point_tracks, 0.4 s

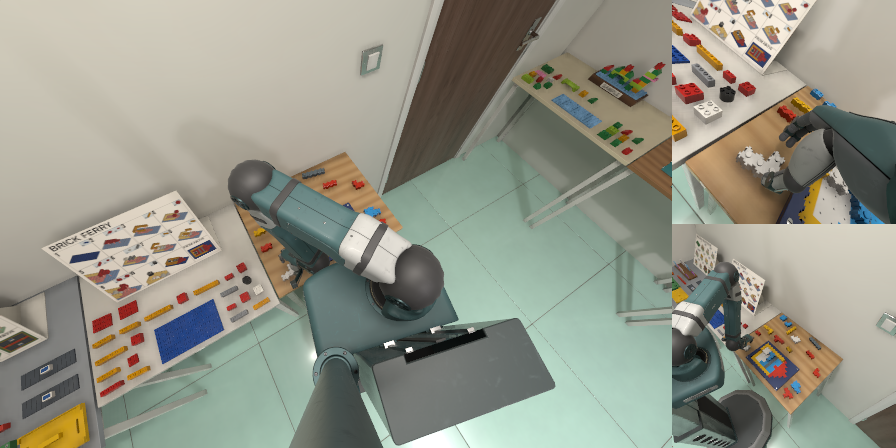R -180 165 961, -17 55 82, -68 -67 31, 54, tips 15 12 124, 21 82 125, 4 81 125. Base. Camera 994, 0 -42 -91
0: (289.4, 251.3, 0.863)
1: (294.8, 272.3, 0.950)
2: (283.0, 258.6, 0.972)
3: (0.015, 0.012, 0.124)
4: (0.021, 0.082, 0.125)
5: (0.004, 0.081, 0.125)
base: (0.000, 0.000, 0.000)

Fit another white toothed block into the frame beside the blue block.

0: (290.7, 253.9, 0.888)
1: (295.9, 274.1, 0.975)
2: (284.2, 260.6, 0.998)
5: (0.004, 0.082, 0.125)
